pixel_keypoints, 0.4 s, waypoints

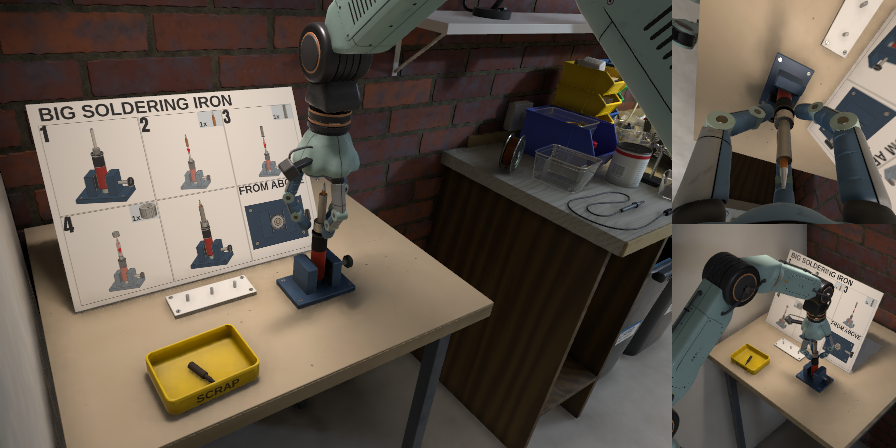R -23 -2 746, -9 87 48, -46 -46 76, 29, tips 0 -22 146, 19 12 147, -19 11 147. Base. Camera 491, 9 -87 -49

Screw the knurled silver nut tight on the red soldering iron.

R489387500501501521468493480t500500500i500500500m500500500 B500500500
